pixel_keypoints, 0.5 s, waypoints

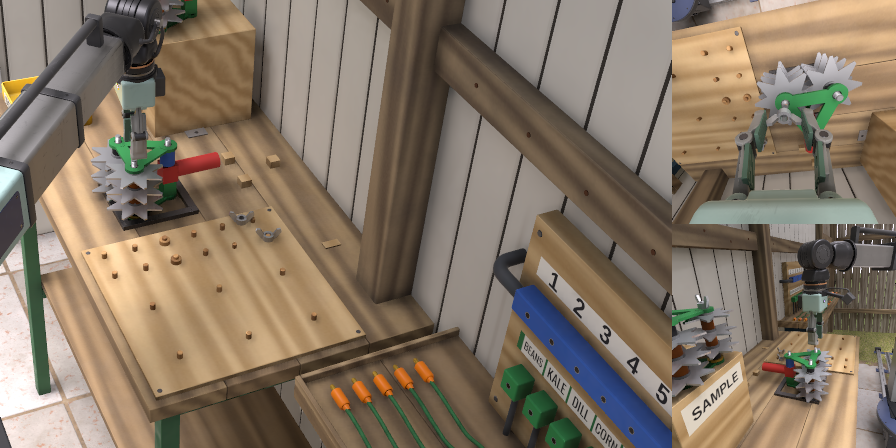R -329 -135 1834, -10 78 61, -35 -60 72, 42. Base. Camera 1184, 10 -78 -62

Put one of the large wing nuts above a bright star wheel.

R297286503302392505295367500 B500500500
